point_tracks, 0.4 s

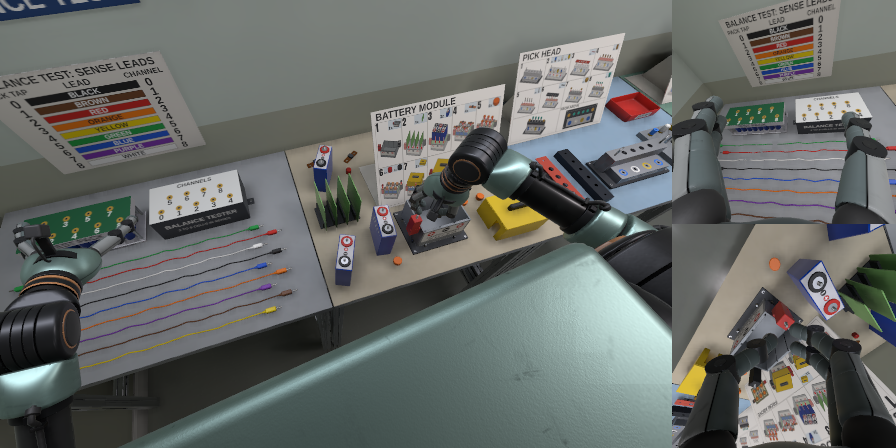R 217 -35 712, -6 32 94, -87 -47 11, 12, tips 0 -16 145, 12 14 147, -12 14 147. L -446 7 523, -40 -53 75, 91 -15 38, 126, tips 0 75 145, 12 -74 147, -12 -74 147. Base. Camera 801, 0 -52 -86
0: (447.2, 186.3, 0.599)
1: (432.5, 211.7, 0.711)
2: (420.1, 205.3, 0.714)
3: (0.000, -0.016, 0.145)
4: (0.012, 0.014, 0.147)
5: (-0.012, 0.014, 0.147)
10: (60.4, 271.7, 0.434)
11: (129.1, 221.0, 0.551)
12: (25.3, 233.8, 0.495)
13: (0.000, 0.075, 0.145)
14: (0.012, -0.074, 0.147)
15: (-0.012, -0.074, 0.147)
base: (0.000, 0.000, 0.000)

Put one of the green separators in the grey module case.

0: (448.3, 186.3, 0.600)
1: (433.3, 211.7, 0.711)
2: (420.9, 205.2, 0.715)
3: (0.000, -0.015, 0.146)
10: (62.0, 271.0, 0.433)
11: (130.3, 220.5, 0.551)
12: (26.5, 233.2, 0.495)
base: (0.013, 0.088, -0.057)
